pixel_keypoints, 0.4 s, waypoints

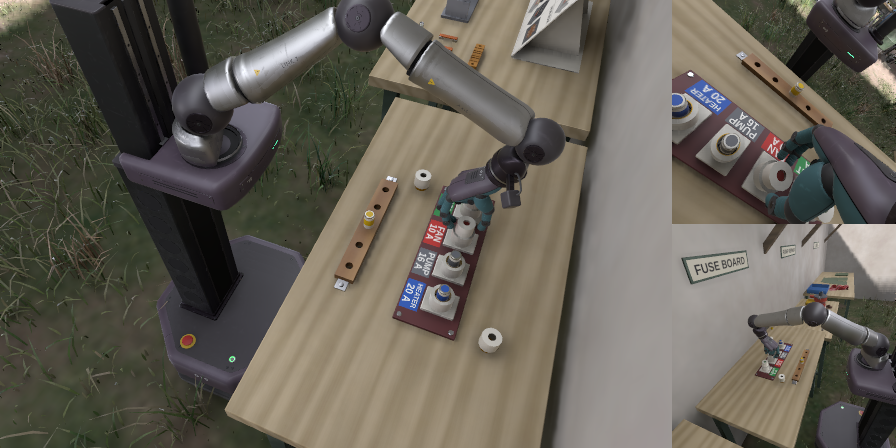R 260 -3 986, 19 66 73, -92 -15 37, 44, tips 16 18 124, 23 77 125, 6 76 126, -10 40 62, -21 39 56. Base. Camera 848, 0 -61 -79

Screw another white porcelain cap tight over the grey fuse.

R629431500643500501614494499t500500500i500499500m500500500r500501505l500500503 B500500500
